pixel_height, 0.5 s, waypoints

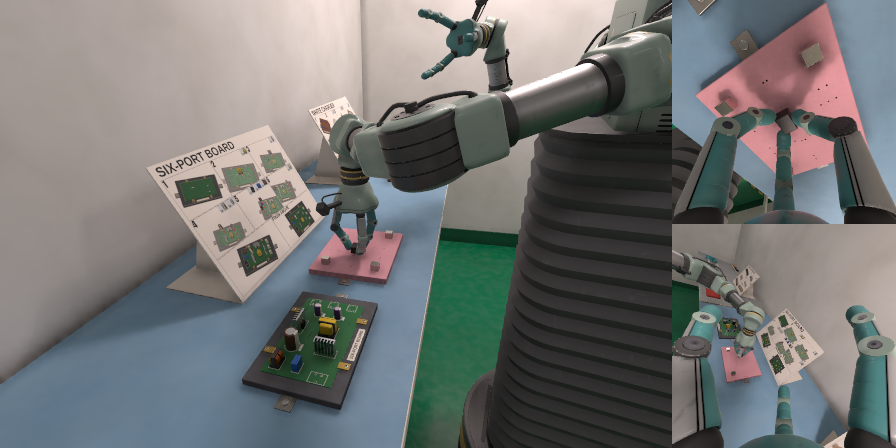R 251 -19 976, -78 7 -62, -62 6 78, 142, tips 0 -82 147, 71 41 147, -71 41 147. L 26 380 702, 0 100 0, -95 0 33, 21, tips 0 18 147, 17 -10 146, -15 -9 147. Base. Camera 420, -2 42 91, 100 6 0

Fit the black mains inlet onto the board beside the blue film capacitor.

R437042440500500500500t500500500 L353235079500532500485t500493497i492504496m509505495 B500500500
